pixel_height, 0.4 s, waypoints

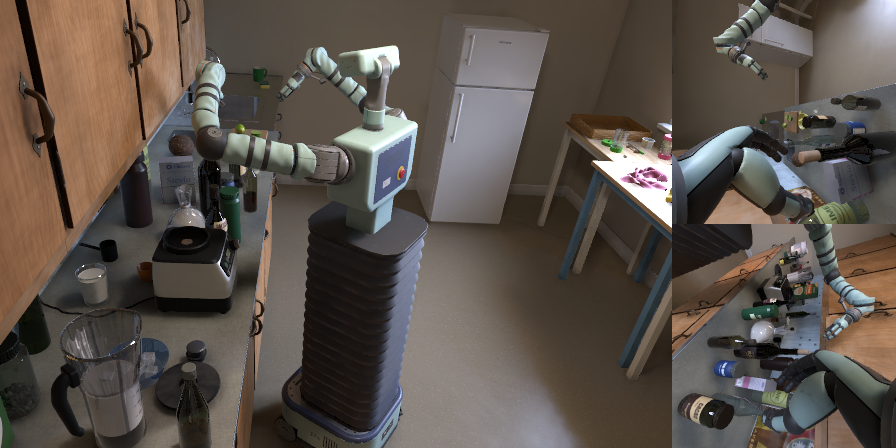R -165 615 2062, -53 82 22, -38 0 -92, 33, tips 12 17 104, 18 62 105, 3 62 105. L -396 574 1715, -52 82 22, -39 0 -92, 58, tips 13 -4 105, 18 -75 105, 3 -74 105. Base. Camera 1036, 4 50 87, 100 -7 0

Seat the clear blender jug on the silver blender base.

R283096421500500500501t500500500i500500500m500500500 L207109463500500500501t500500500i500500500m500501500 B439601555
